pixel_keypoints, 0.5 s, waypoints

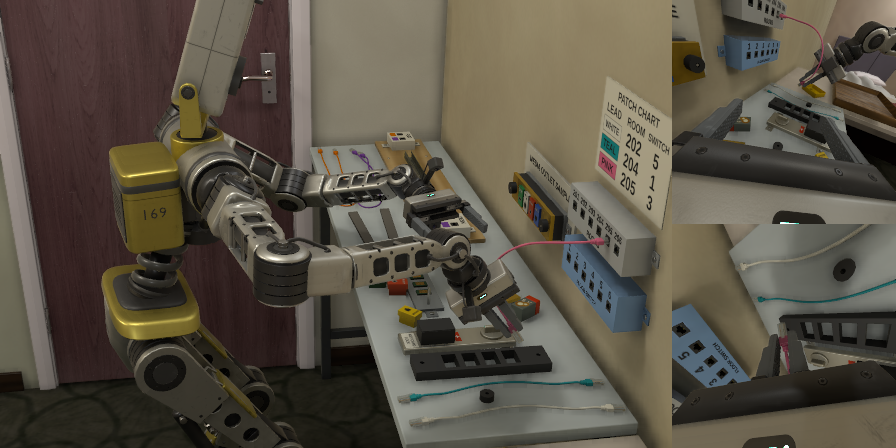R 302 177 1571, 59 66 47, -80 54 25, 12. L 242 16 1814, 44 51 -74, -89 19 -40, 110. Base. Camera 939, 0 -91 -42

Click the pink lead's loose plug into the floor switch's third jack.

R639569507684614510681629500 L588466500 B500500500
